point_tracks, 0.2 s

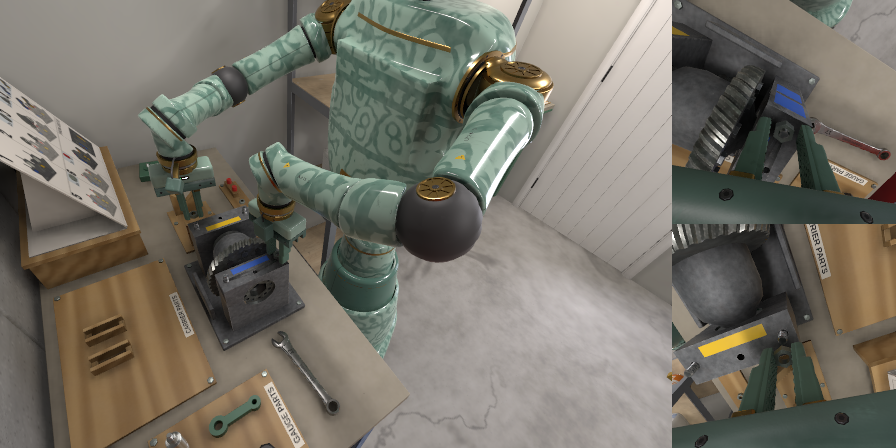R -315 -26 695, -10 73 68, -88 25 -40, 16. L -124 61 670, -11 72 68, 78 49 -39, 27. Base. Camera 1501, 11 -72 -68
0: (179.5, 164.7, 0.614)
1: (200.6, 209.2, 0.703)
2: (183.3, 213.1, 0.688)
10: (275.8, 209.1, 0.588)
11: (284.6, 257.5, 0.660)
12: (269.0, 245.9, 0.679)
base: (0.000, 0.000, 0.000)

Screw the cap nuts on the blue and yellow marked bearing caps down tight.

0: (180.6, 167.5, 0.614)
1: (197.8, 212.5, 0.699)
2: (188.2, 214.7, 0.691)
10: (275.8, 209.1, 0.588)
11: (284.6, 257.5, 0.660)
12: (269.0, 245.8, 0.679)
base: (0.000, 0.000, 0.001)
